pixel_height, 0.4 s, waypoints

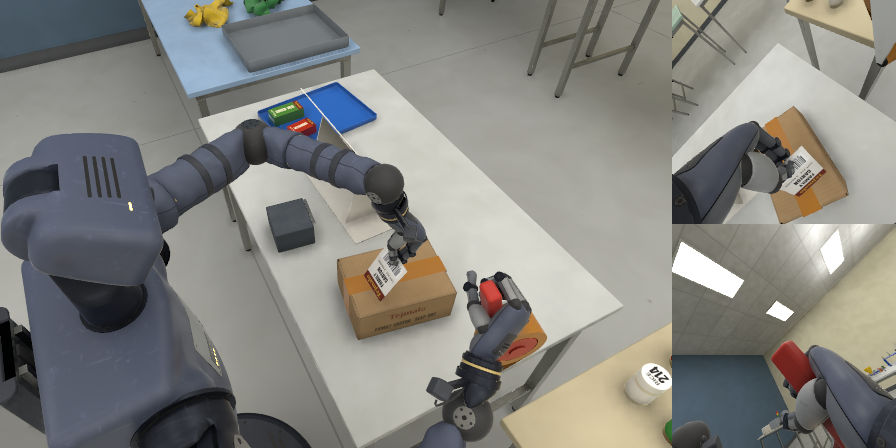R 214 589 431, -16 -17 97, 76 -65 1, 0, tips -4 19 122, 20 36 76, 5 31 75, -8 22 72, -18 23 77. L 107 795 604, -32 94 -11, -89 -34 -30, 0, tips 17 -41 123, 21 -52 125, 5 -48 125, -13 -47 122, -28 -49 109. Base. Camera 1024, -2 75 67, 100 3 0

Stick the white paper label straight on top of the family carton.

R482265436499500499500t496506499i500499496m500500497r500500497l503501500 L397261222501506500500t500473486i498517491m501513492r500500500l500500500 B500500500
